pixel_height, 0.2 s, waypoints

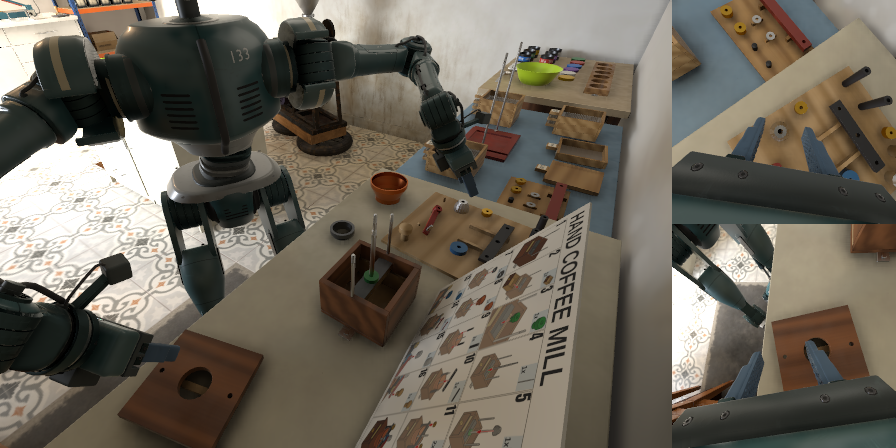R -266 420 265, 16 87 48, 95 0 -32, 59. L 308 428 694, 49 87 5, 8 1 -100, 52. Base. Camera 512, -1 62 79, 100 2 0

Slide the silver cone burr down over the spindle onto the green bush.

L465189069500501500500 B500500500
